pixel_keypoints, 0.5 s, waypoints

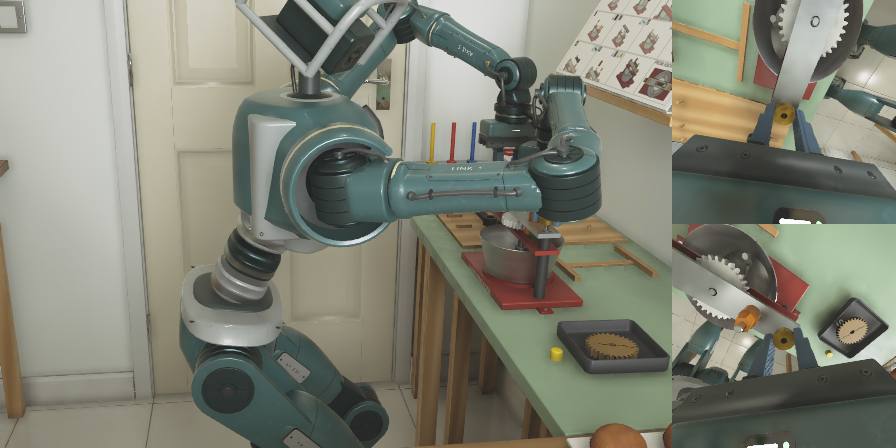R 361 -13 1313, -2 94 34, 79 22 -57, 27. L 334 -84 1510, -1 95 33, -98 6 -21, 27. Base. Camera 579, 1 -94 -33

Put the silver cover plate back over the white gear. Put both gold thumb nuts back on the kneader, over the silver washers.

R716391502704490497713495506 L673350502663440505673440498 B500500500
